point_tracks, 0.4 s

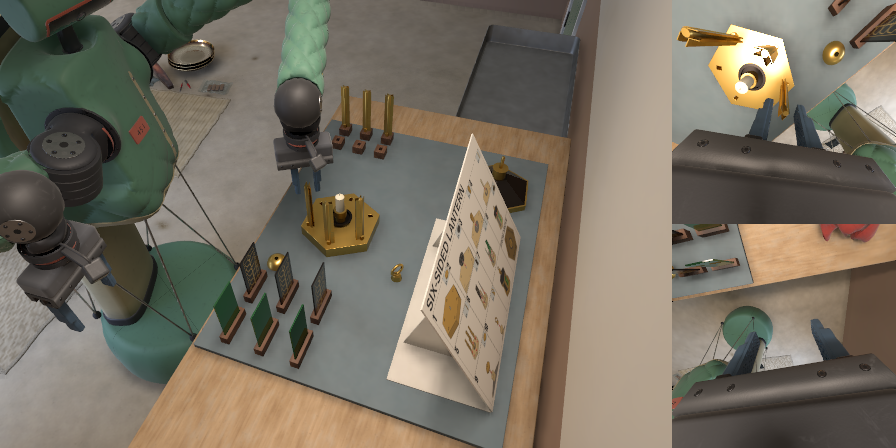R -370 116 773, 4 66 75, -29 73 -62, 72. L -61 -81 1078, 4 66 75, -99 15 -8, 30. Base. Camera 918, -3 -66 -75
0: (54.9, 250.8, 0.683)
1: (108.0, 275.7, 0.802)
2: (71.8, 325.7, 0.744)
10: (301.5, 140.5, 0.988)
11: (294.4, 186.5, 1.076)
12: (318.1, 183.2, 1.080)
base: (0.000, 0.000, 0.000)

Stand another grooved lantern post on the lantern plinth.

0: (54.2, 250.8, 0.683)
1: (107.4, 275.8, 0.801)
2: (71.2, 325.8, 0.744)
10: (309.8, 97.5, 0.953)
11: (301.8, 146.9, 1.045)
12: (326.3, 147.1, 1.042)
